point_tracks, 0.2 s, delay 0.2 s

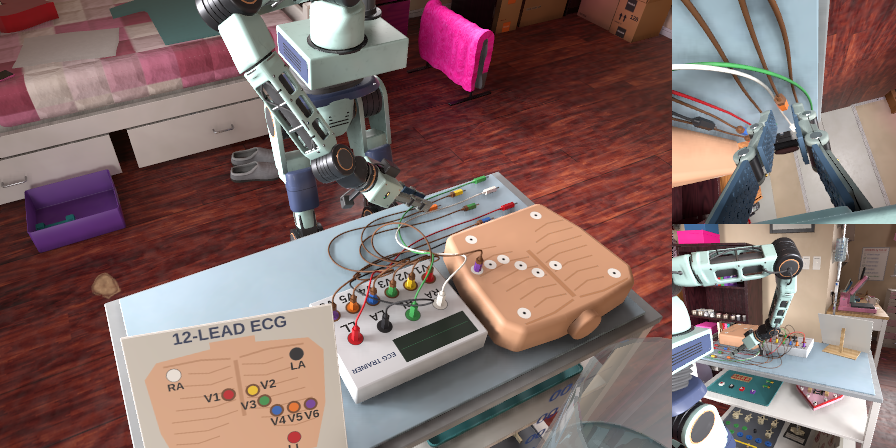R 195 -55 1227, 72 23 66, -41 -63 66, 21. Base. Camera 860, 0 -72 -69
0: (385.1, 185.2, 1.148)
1: (423.5, 204.8, 1.213)
2: (414.4, 194.1, 1.241)
base: (0.000, 0.000, 0.000)

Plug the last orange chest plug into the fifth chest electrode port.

0: (393.4, 191.0, 1.167)
1: (430.6, 209.8, 1.233)
2: (421.3, 199.3, 1.261)
